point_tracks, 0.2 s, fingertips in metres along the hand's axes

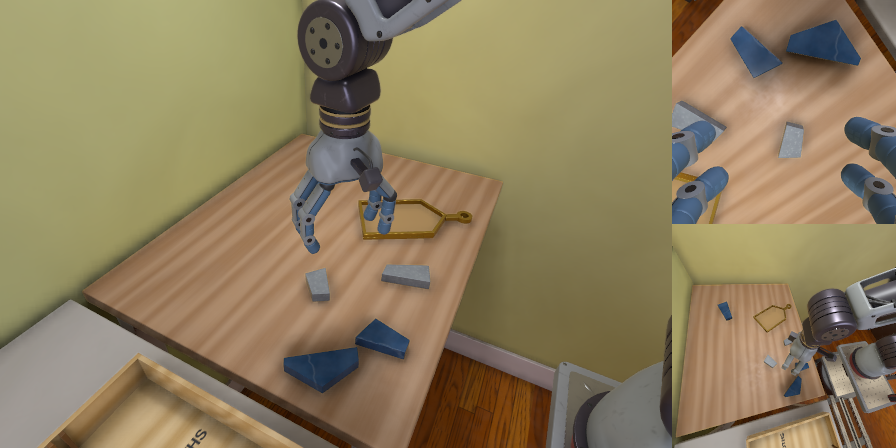R 10 4 565, 0 79 61, -93 23 -30, 89, tips 18 -55 147, 18 50 147, -18 50 147, -18 -50 147. Camera 550, 1 -79 -61
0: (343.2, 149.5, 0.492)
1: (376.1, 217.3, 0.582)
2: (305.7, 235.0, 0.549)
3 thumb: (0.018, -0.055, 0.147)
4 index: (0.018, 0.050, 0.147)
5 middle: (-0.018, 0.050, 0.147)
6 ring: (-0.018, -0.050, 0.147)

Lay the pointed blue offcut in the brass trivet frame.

0: (339.5, 162.0, 0.485)
1: (371.1, 236.1, 0.561)
2: (306.1, 239.5, 0.555)
3 thumb: (0.018, -0.047, 0.147)
4 index: (0.018, 0.039, 0.147)
5 middle: (-0.018, 0.039, 0.147)
6 ring: (-0.018, -0.039, 0.147)
